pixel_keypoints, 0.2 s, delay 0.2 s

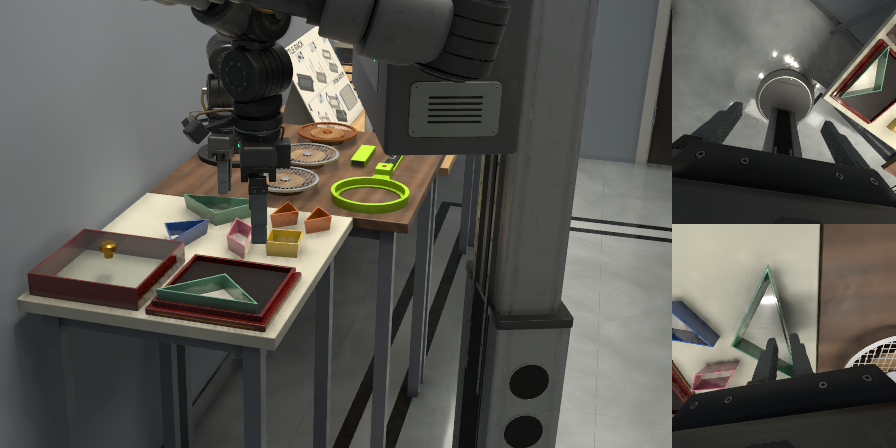R -239 -80 2133, -3 96 29, 13 -28 95, 18. L -109 -9 1388, -2 92 39, -10 -39 91, 110. Camera 821, 2 -92 -39

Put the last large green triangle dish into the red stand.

R390375503387460503391453503 L421367500
